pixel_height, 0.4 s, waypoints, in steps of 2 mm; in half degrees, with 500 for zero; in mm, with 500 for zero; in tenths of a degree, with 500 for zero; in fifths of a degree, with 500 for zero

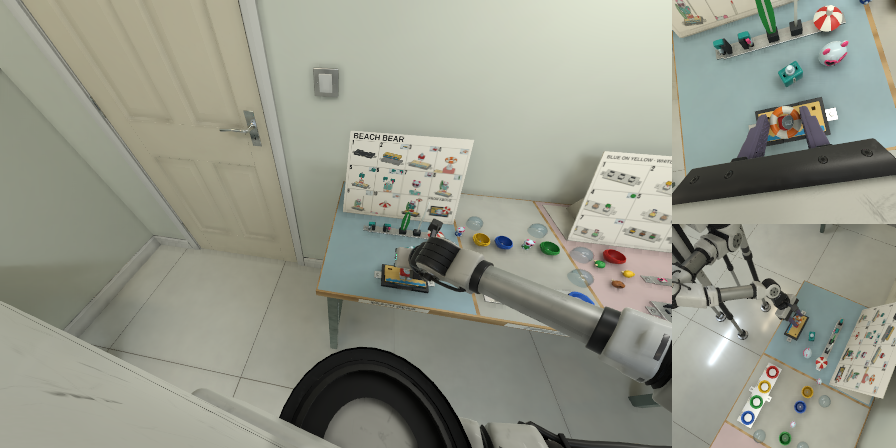R 208 533 353, 8 84 53, 98 1 -17, 43. Base. Head 19 47. Camera 1423, 0 73 68, 100 0 0

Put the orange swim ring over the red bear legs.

R409264438500500500490 B500500500
